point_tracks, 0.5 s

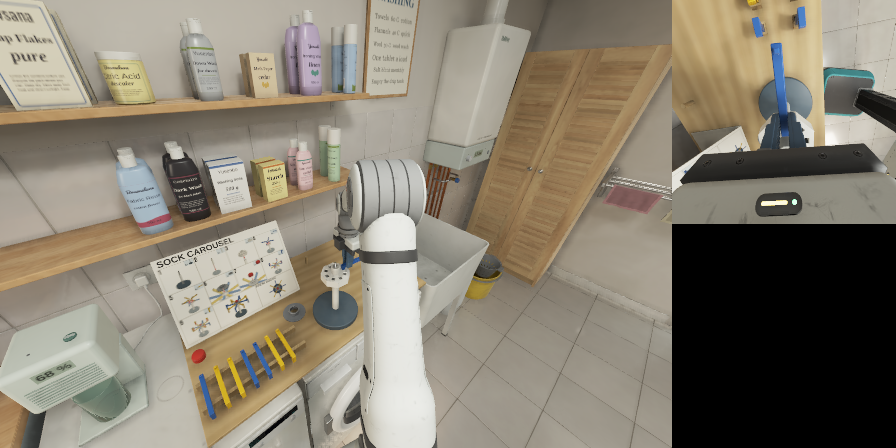R 40 131 825, 0 85 53, 54 44 -72, 11. Base. Camera 1658, 0 -85 -52
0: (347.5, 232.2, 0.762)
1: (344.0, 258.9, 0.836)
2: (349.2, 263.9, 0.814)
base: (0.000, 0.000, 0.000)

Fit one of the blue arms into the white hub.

0: (347.5, 234.3, 0.765)
1: (342.8, 259.4, 0.845)
2: (350.4, 266.9, 0.813)
